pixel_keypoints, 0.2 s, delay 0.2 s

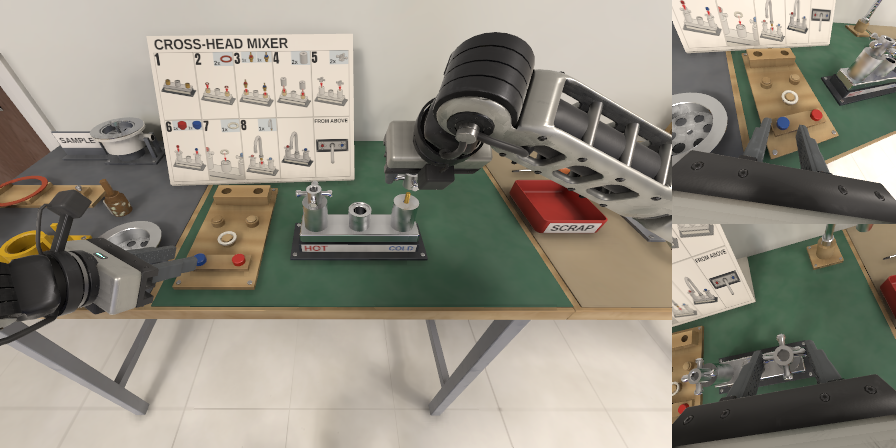R 115 -73 435, 0 15 99, 100 0 0, 57. L -242 53 440, 37 -6 92, 88 33 -33, 36. Base. Head -1 44. Camera 398, 0 -72 -69

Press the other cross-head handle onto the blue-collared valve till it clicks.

R602376508552428506597428506 L249578499 B500500500
